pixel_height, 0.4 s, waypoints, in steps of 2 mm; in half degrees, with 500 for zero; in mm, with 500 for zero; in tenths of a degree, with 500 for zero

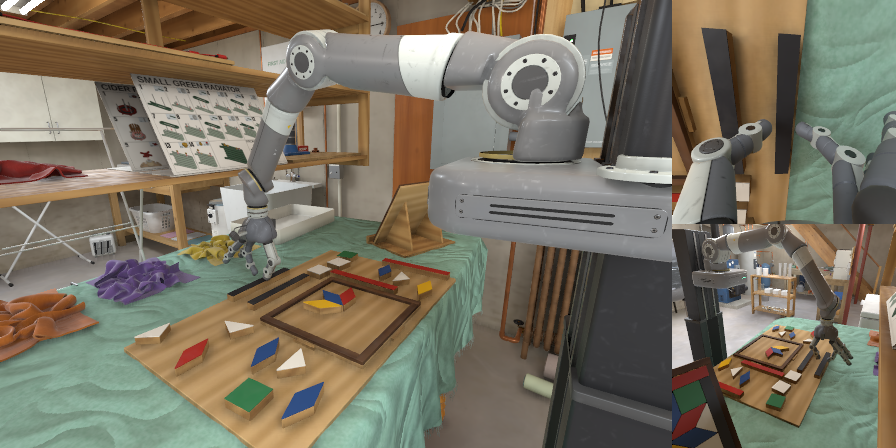R -237 404 960, -4 100 3, -81 -5 58, 32, tips 0 -29 176, 30 125 157, 0 26 178, -30 125 157. Base. Camera 1259, 0 26 97, 100 2 0

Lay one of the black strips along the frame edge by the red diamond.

R259271425500500500501t500500500i500501500m500500500r500501500 B500500500
